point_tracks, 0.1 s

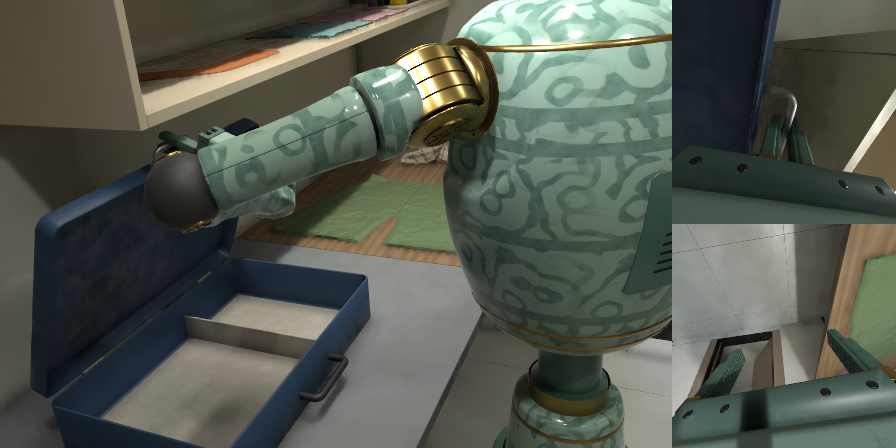R 543 -72 1489, 22 67 71, -94 -6 35, 110. L -285 -138 1102, -87 -42 26, 24 -82 -53, 10. Base. Camera 748, -9 -92 -39
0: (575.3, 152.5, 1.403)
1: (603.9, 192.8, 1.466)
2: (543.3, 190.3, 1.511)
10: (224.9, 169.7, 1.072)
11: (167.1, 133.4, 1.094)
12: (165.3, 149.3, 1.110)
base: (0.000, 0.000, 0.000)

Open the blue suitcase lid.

0: (574.7, 152.5, 1.404)
1: (603.3, 192.8, 1.467)
2: (542.8, 190.4, 1.512)
10: (221.0, 172.3, 1.078)
11: (163.3, 137.0, 1.101)
12: (161.8, 151.2, 1.116)
